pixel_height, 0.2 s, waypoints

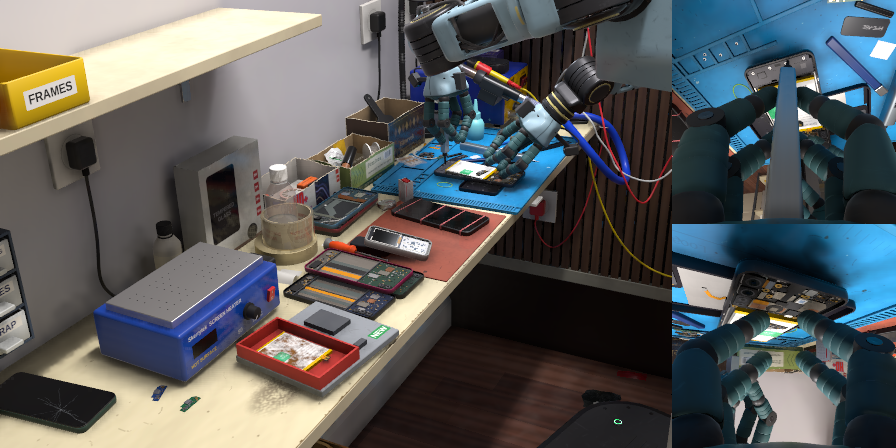R 273 601 1542, -71 70 6, -7 1 -100, 20, tips 19 -18 131, 19 18 131, -19 18 131, -19 -18 131. L 195 565 1602, 11 98 -16, 76 2 65, 7, tips 19 13 131, 19 -10 131, -19 -4 129, -19 6 130. Base. Camera 645, -2 42 91, 100 5 0

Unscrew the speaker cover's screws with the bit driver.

R497167033498500499505t503496502i500502500m500500500r500500500 L453136076499425500493t500484493i499525486m500519489r500479488 B500500500
